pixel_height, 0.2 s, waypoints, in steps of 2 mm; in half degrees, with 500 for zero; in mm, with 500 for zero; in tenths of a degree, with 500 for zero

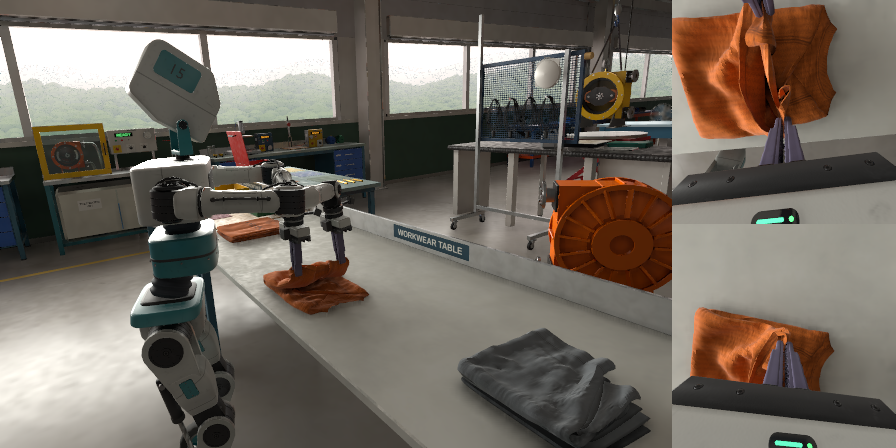R -10 508 1434, 9 99 8, 56 1 -83, 5. L -157 508 1334, -1 100 2, 55 2 -83, 4. Base. Camera 1417, -1 25 97, 100 5 0

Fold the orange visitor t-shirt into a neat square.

R347275429503500499495 L303289429498501499496 B500500500
